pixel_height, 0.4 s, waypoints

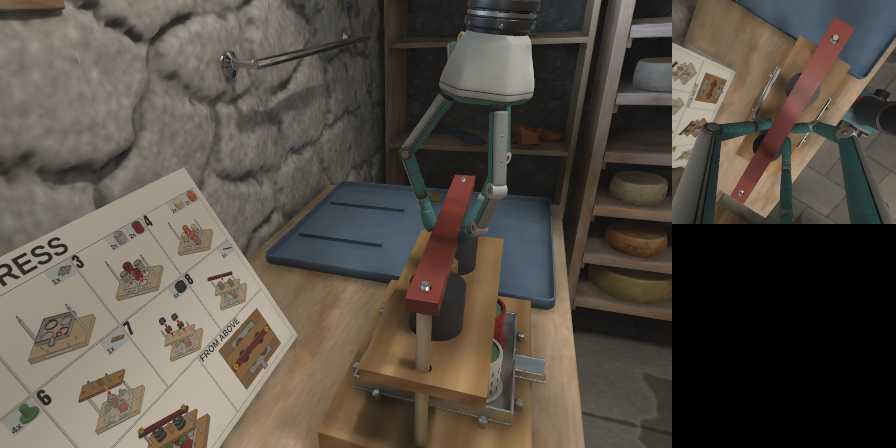R 120 228 448, -12 99 6, 93 13 -36, 25, tips 0 -25 199, 11 11 197, -11 11 197. Base. Camera 453, -3 43 90, 100 6 0

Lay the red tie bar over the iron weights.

R454235214500500501486t500509498i498495499m502495499 B500500501
